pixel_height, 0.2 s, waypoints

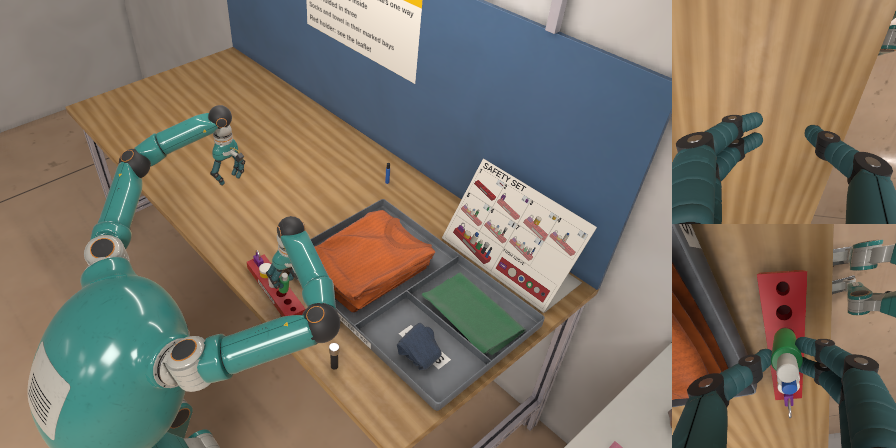R -159 1375 1256, -13 98 14, -85 -4 -53, 20, tips 0 -18 144, 12 19 146, -12 19 146. L -366 1308 1655, -1 100 0, -69 0 -72, 42, tips 0 30 146, 12 -29 147, -12 -29 147. Base. Camera 1488, -1 68 74, 100 1 0

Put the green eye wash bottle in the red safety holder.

R282279094500500500485t500517493i500485495m500487495 L228176181500500500499t500499500i500500500m500500500 B500500500
